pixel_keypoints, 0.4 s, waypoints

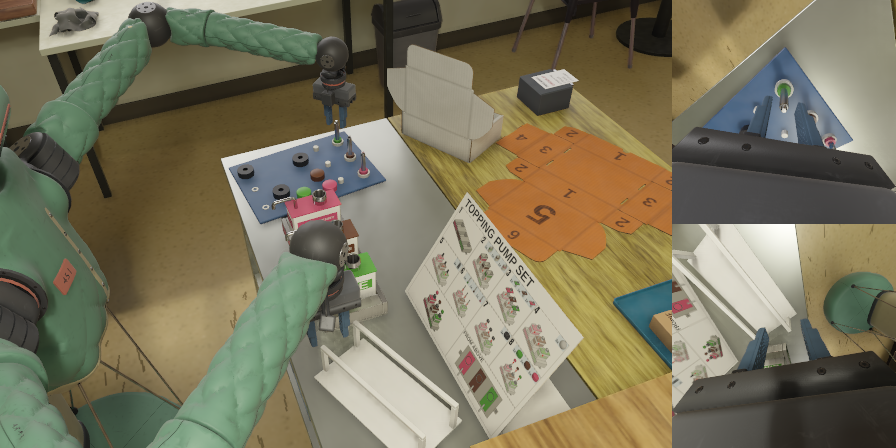R -13 190 1096, 6 73 68, -95 26 -20, 46. L 1 -291 1793, 6 74 68, 88 29 -38, 33. Camera 1082, -6 -73 -68

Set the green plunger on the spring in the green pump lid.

R486593500509653500474670500 L497300508507358508492352508
